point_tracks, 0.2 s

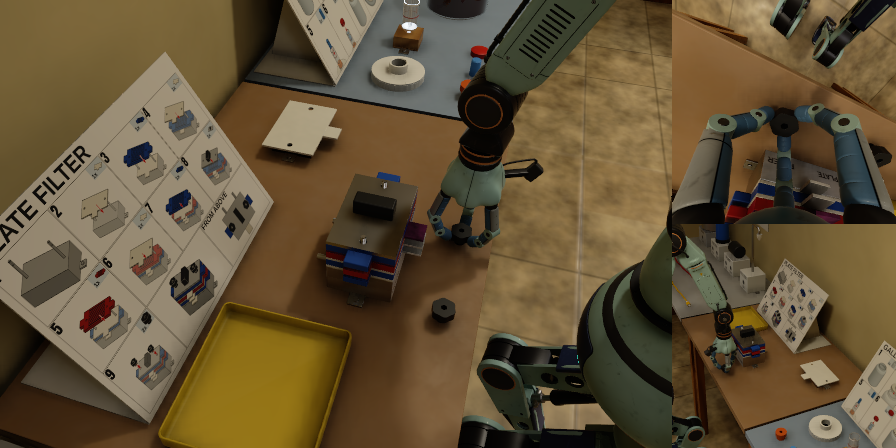R 201 11 934, 0 69 72, -38 67 -64, 29, tips 0 -21 147, 20 11 146, -20 12 147. Camera 707, 0 -69 -72
0: (474.5, 173.0, 0.847)
1: (464.9, 219.4, 0.949)
2: (457.5, 240.1, 0.918)
3: (0.000, -0.021, 0.147)
4: (0.020, 0.011, 0.146)
5: (-0.020, 0.012, 0.147)

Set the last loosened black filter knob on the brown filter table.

0: (474.3, 174.2, 0.848)
1: (463.5, 223.4, 0.946)
2: (458.4, 237.8, 0.924)
3: (0.000, -0.013, 0.144)
4: (0.012, 0.006, 0.143)
5: (-0.011, 0.005, 0.143)
